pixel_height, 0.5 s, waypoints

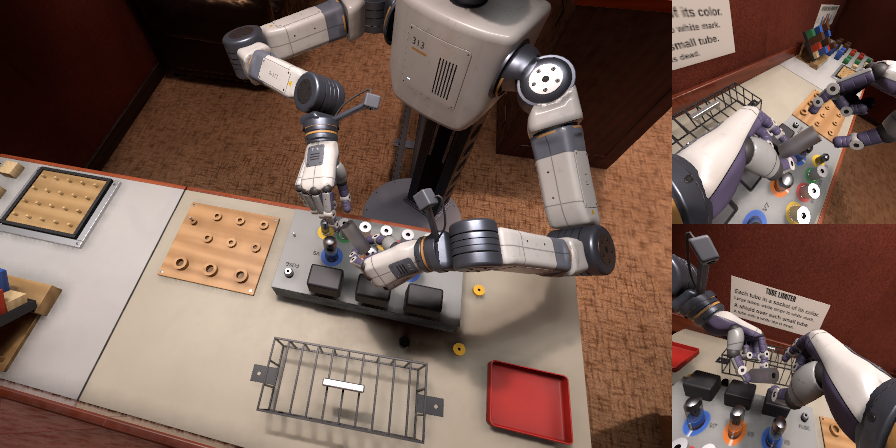R -14 567 323, 29 84 -46, -33 -36 -87, 28, tips 14 17 124, 15 77 126, 7 43 75, -10 40 66, -21 39 60. L 26 621 282, -37 69 62, 77 -14 62, 13, tips 15 -27 124, 15 -63 125, 7 -45 63, -10 -43 56, -22 -42 51. Base. Camera 854, -4 88 47, 100 4 0

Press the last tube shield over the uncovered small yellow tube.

R351231255496500496486t501509501i500489500m500500500r500500500l501500499 L362247234500500500487t501488497i501510497r500500500l501501501 B500500500
